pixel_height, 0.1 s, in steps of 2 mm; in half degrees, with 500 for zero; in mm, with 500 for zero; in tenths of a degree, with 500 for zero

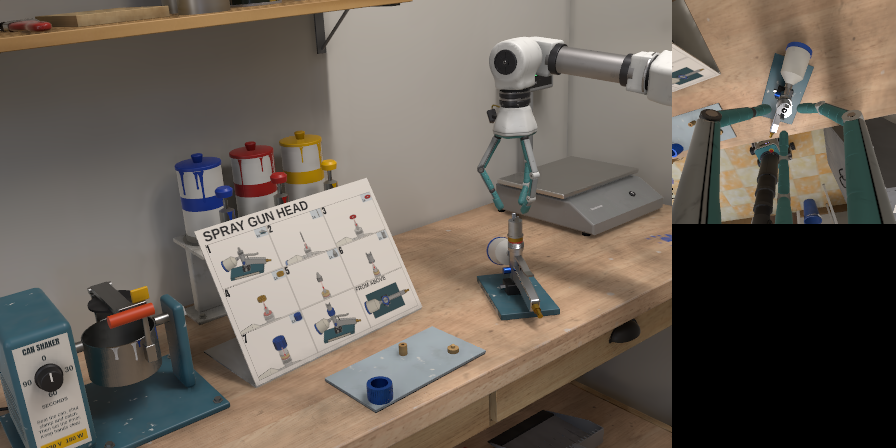R 326 478 1408, 0 100 0, 99 0 -15, 46, tips 0 -29 199, 26 14 199, -26 15 200. Base. Camera 1569, -3 33 94, 100 8 0

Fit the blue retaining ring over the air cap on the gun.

R514201548500500500501t500499500i501500500m500500500 B500500500
